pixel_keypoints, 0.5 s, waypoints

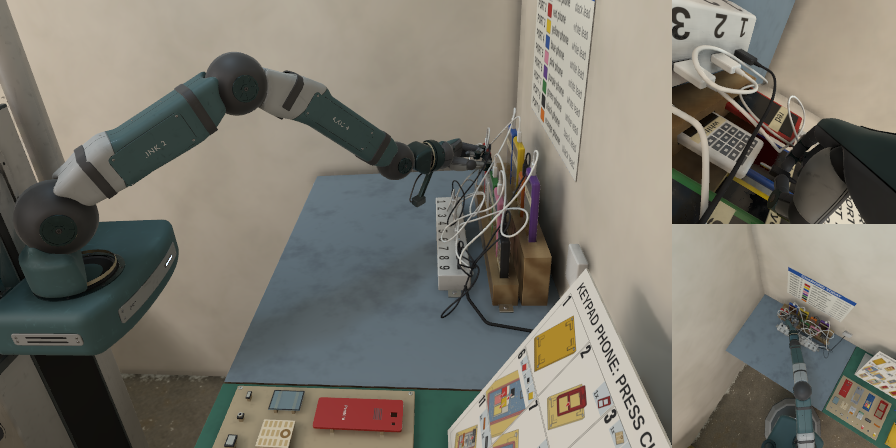R 337 -133 1148, 98 19 -9, 18 -52 83, 0, tips 17 37 106, 18 58 108, 7 45 63. Base. Camera 606, -11 -88 -46

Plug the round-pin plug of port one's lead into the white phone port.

R601397505657413504655409505t503518488i504483488m500499500 B500500500
